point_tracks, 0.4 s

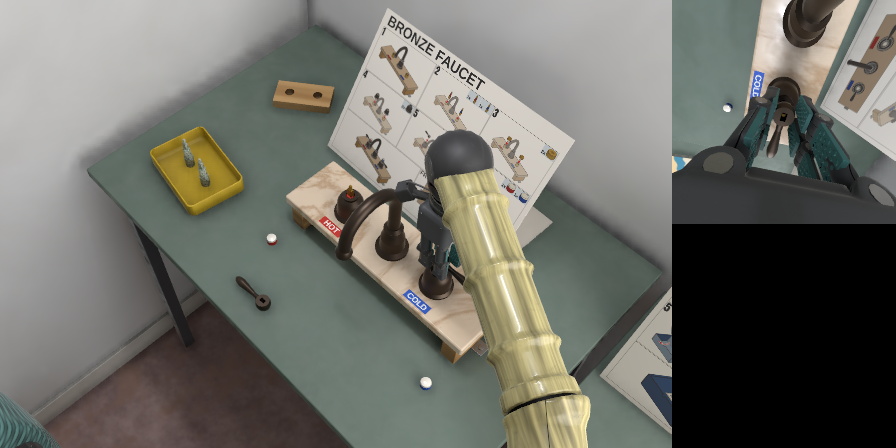R 164 51 1138, 2 57 82, 74 -56 37, 23. Camera 1129, -1 -57 -82
0: (448.5, 211.4, 1.039)
1: (430.6, 264.1, 1.130)
2: (449.7, 248.1, 1.146)

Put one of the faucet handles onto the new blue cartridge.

0: (447.4, 215.3, 1.047)
1: (431.9, 265.6, 1.140)
2: (446.7, 253.1, 1.152)
